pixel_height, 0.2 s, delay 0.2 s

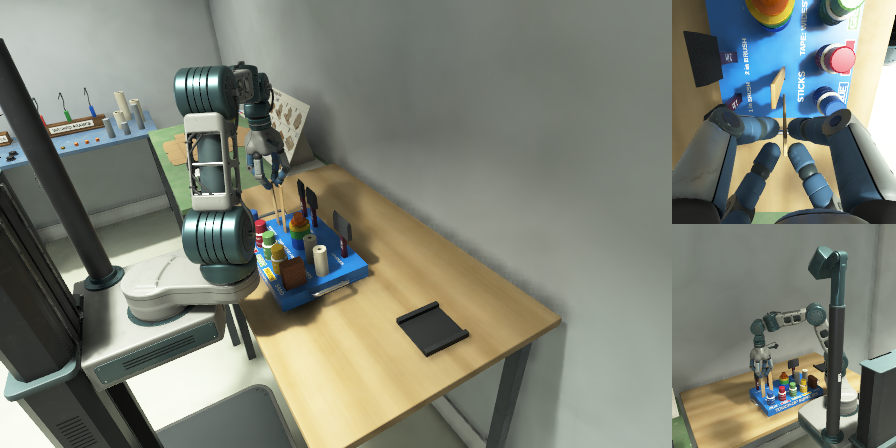R -227 488 1030, 0 100 0, -96 0 29, 20, tips 0 -20 157, 19 0 157, 0 19 157, -19 0 157. Base. Camera 676, -4 53 85, 100 8 0

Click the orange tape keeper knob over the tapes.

R270180188500500500493t500503499i495500498m500494499r506500499 B500500500
